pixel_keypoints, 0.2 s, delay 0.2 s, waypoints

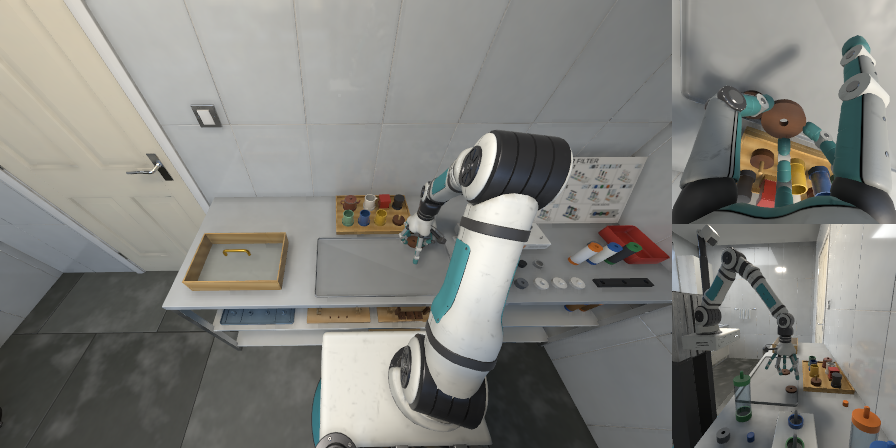R 315 66 902, 0 65 76, -88 -36 31, 50, tips 0 -33 146, 94 -30 144, 20 27 146, -19 27 146, -90 -29 144. Base. Camera 821, 0 -64 -77

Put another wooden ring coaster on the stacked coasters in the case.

R576465575575497574563492563t500507498i500500500m497495498r504495498l501500500 B500500500
